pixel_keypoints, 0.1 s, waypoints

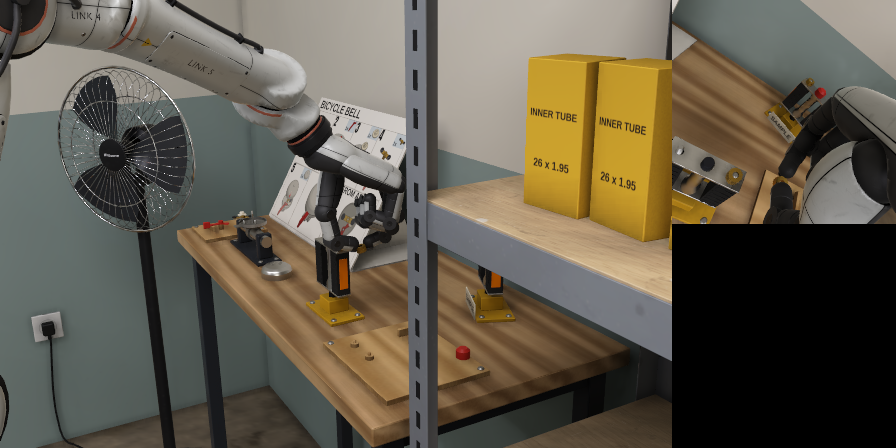R 41 41 1133, 5 95 30, 93 -15 33, 0, tips 25 50 155, 26 79 157, 9 63 91, -15 60 82, -31 59 74. Camera 506, -4 -95 -30

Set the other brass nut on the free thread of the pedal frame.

R495390557493502556504499556t501503498i501496498m500500501r500500500l501500500
